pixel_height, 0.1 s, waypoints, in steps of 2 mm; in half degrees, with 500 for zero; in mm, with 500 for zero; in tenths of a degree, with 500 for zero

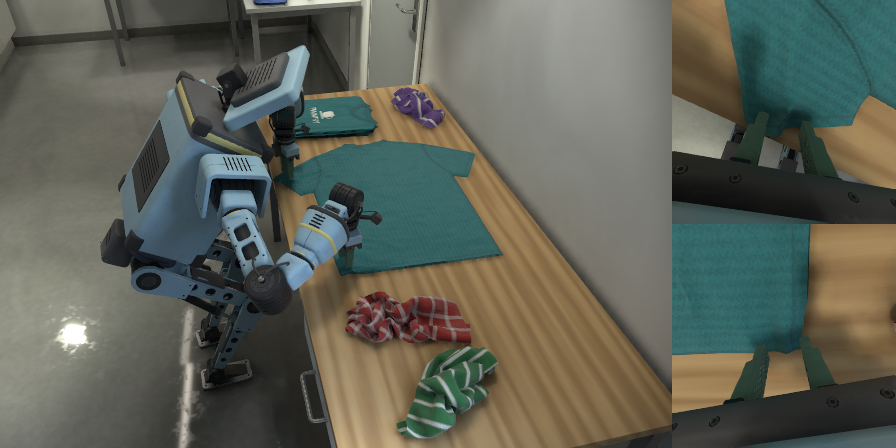R 30 1067 1138, 0 100 0, 38 0 -92, 36. L -162 1067 1566, 0 100 1, 48 1 -88, 36. Base. Camera 1893, 0 64 77, 100 0 0

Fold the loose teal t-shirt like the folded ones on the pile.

R345256415500474500500 L287170415500465500500
